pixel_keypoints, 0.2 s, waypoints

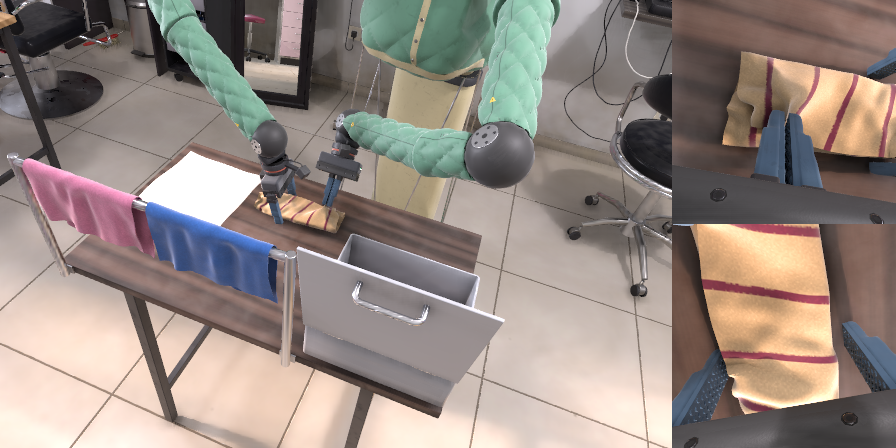R -134 -45 1298, 12 76 64, -29 65 -71, 94. L -21 -60 1286, -31 95 5, -93 -31 19, 2. Camera 1653, 10 -72 -69

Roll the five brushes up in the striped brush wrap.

R440418500457453502440495498 L505400500485462501496467499
